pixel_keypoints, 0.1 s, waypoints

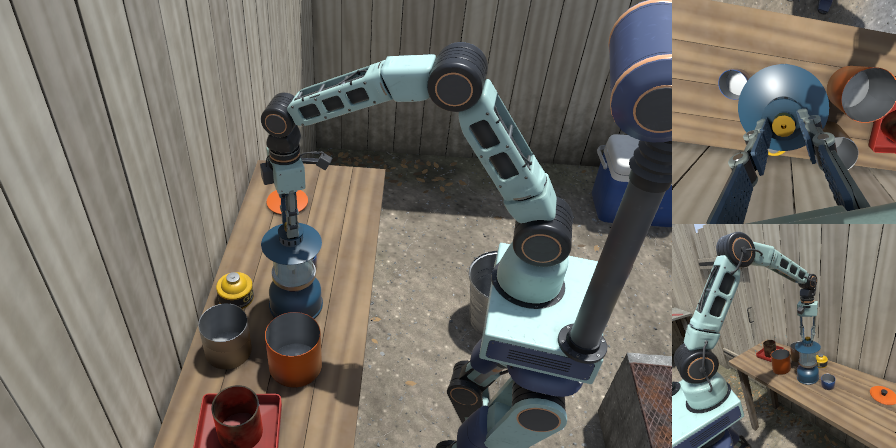R -103 -4 1426, 1 74 67, 29 64 -71, 36. Base. Camera 1236, -1 -74 -67

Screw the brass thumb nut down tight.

R450433500443489494463503506 B500500500
